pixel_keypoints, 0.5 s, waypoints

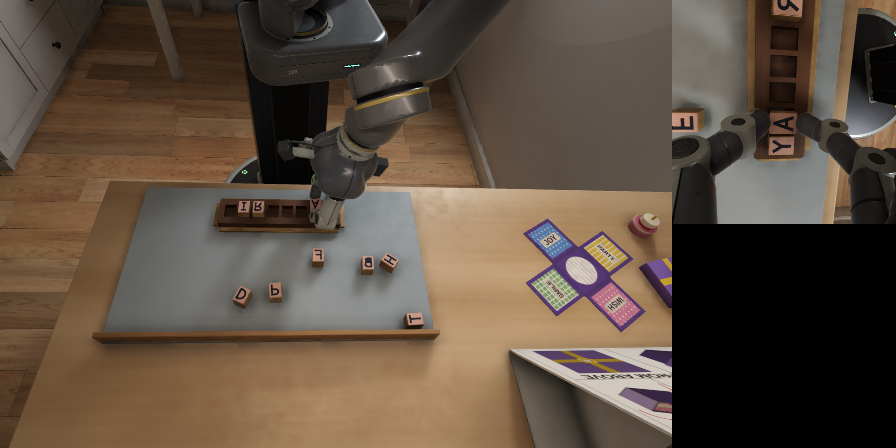R -34 -40 675, -35 41 84, -2 -90 43, 22, tips 0 -24 176, 30 105 171, 0 21 178, -30 106 170. Camera 1406, 7 -55 -84

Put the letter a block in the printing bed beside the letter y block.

R504414507478478507478459498t500504499i500500500m500494498r500500500
